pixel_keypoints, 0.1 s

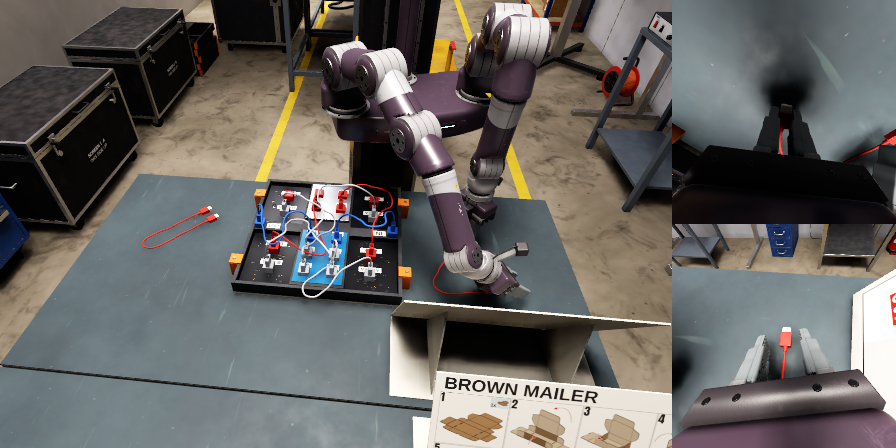R 431 144 1004, 75 34 57, 25 66 -71, 44. L 356 23 1136, 1 72 69, 54 58 -61, 17. Base. Camera 837, 0 -72 -69

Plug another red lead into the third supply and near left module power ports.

R651564508673575503685605502 L639460500632514505626508496 B500500500
